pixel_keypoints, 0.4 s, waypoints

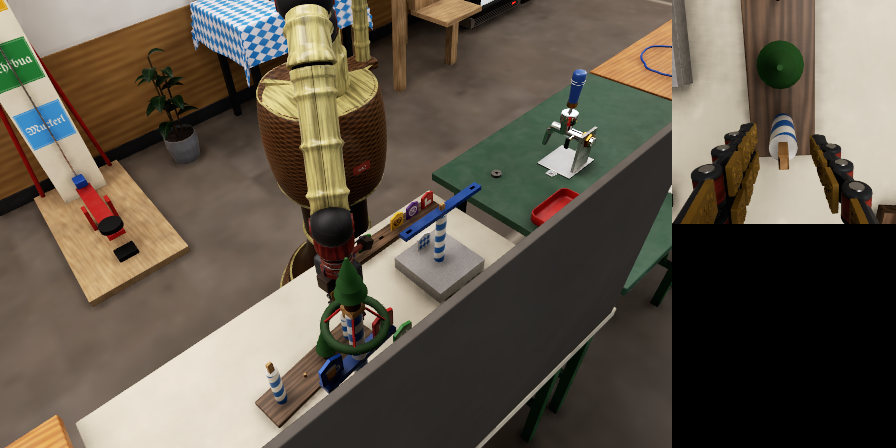R 20 196 1108, 10 70 71, -72 -44 54, 46. Base. Camera 1012, -10 -71 -69

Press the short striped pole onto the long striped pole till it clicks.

R504593521520654519498631519
